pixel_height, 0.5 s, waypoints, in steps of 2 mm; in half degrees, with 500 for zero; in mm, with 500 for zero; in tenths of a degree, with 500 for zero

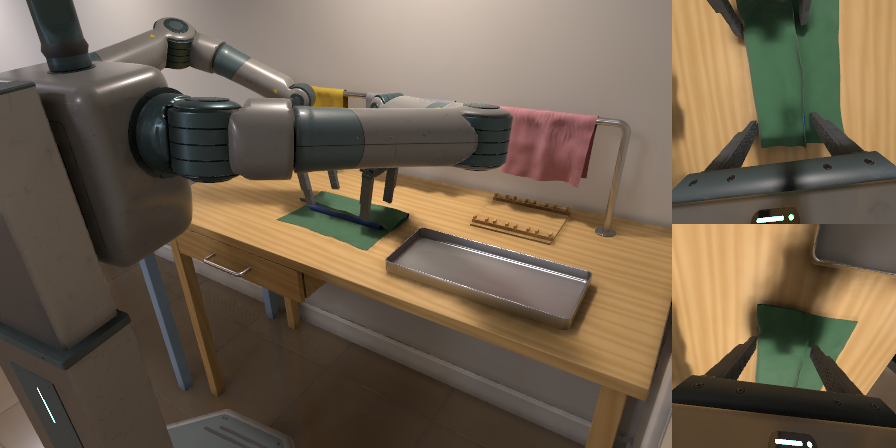R 59 574 1128, -14 98 10, -59 0 -80, 100. L -80 573 1232, 14 98 -11, -59 0 -80, 100. Base. Camera 1419, -4 48 88, 100 8 0

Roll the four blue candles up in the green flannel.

R368209427494500491492 L311194428506500508488
